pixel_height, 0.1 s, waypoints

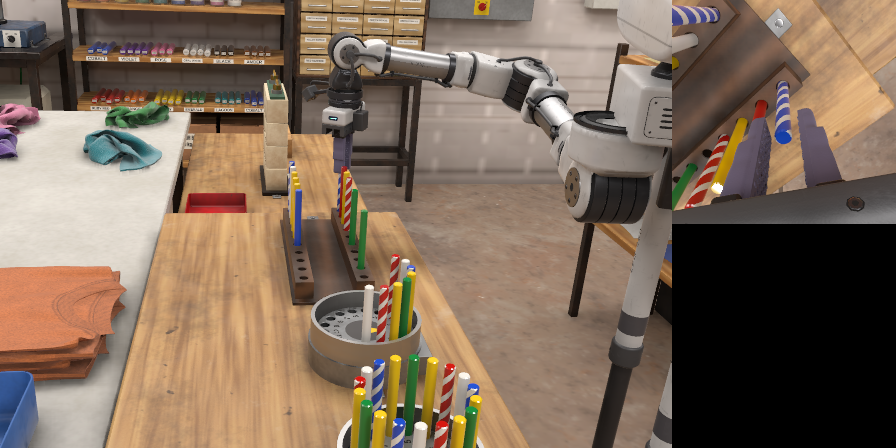R 31 421 1371, 1 100 0, 38 -1 92, 22. Base. Camera 555, 2 37 93, 100 -4 0

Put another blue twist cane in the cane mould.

R341164134 B500501500
